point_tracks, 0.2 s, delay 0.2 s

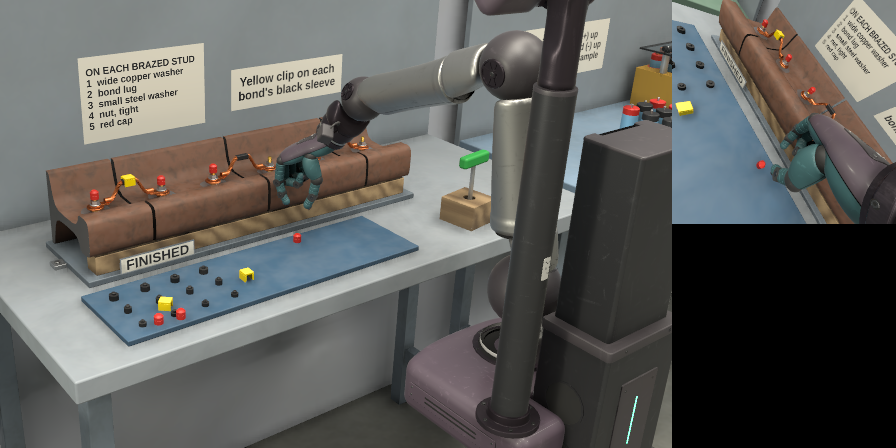R -72 -44 1655, -4 91 41, -93 -19 32, 16, tips 15 25 124, 15 68 125, 7 43 74, -10 40 66, -21 39 59. Base. Camera 1539, 4 -91 -41
0: (297.6, 137.5, 1.605)
1: (304.7, 200.9, 1.649)
2: (287.1, 197.4, 1.661)
3: (0.015, 0.025, 0.124)
4: (0.015, 0.068, 0.125)
5: (0.007, 0.043, 0.074)
6: (-0.010, 0.040, 0.066)
7: (-0.021, 0.039, 0.059)
base: (0.000, 0.000, 0.000)

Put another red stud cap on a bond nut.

0: (299.0, 150.4, 1.614)
1: (306.2, 213.1, 1.658)
2: (288.8, 209.6, 1.669)
3: (0.016, 0.025, 0.124)
5: (0.007, 0.043, 0.073)
